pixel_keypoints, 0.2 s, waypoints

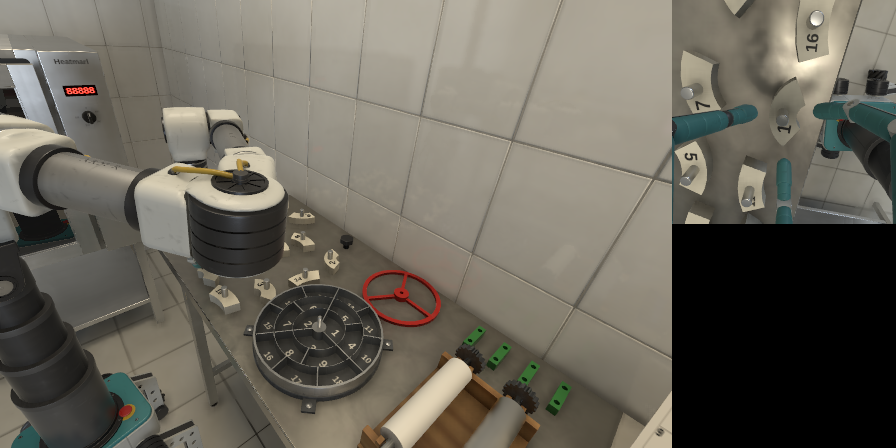R -305 69 759, -7 86 51, -91 15 -38, 61, tips 0 -35 200, 33 19 200, -33 19 200. Base. Camera 543, 7 -86 -51

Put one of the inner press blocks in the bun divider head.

R363475500383539494357546506t500513500i489494500m511494500 B500500500
